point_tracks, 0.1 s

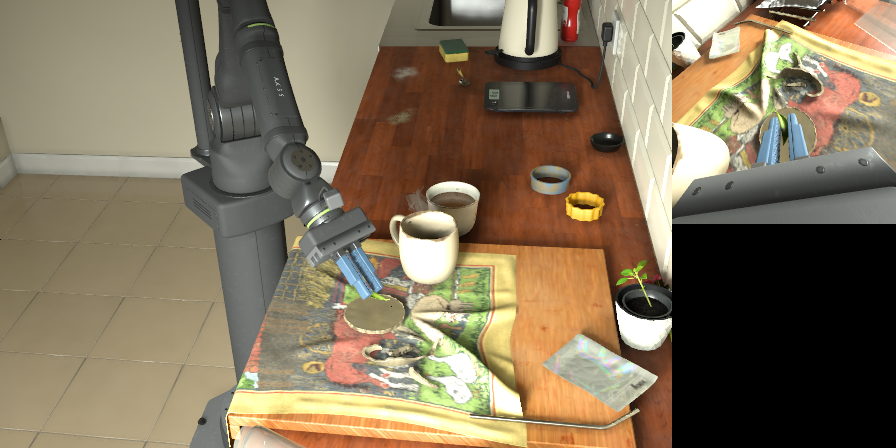R 53 99 1324, 54 82 -20, -76 37 -53, 13. Camera 849, -6 -85 -52
0: (327.8, 223.2, 1.347)
1: (376.5, 282.1, 1.332)
2: (360.9, 290.7, 1.315)

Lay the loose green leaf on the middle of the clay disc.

0: (327.4, 234.1, 1.355)
1: (375.1, 293.4, 1.341)
2: (360.4, 301.6, 1.325)
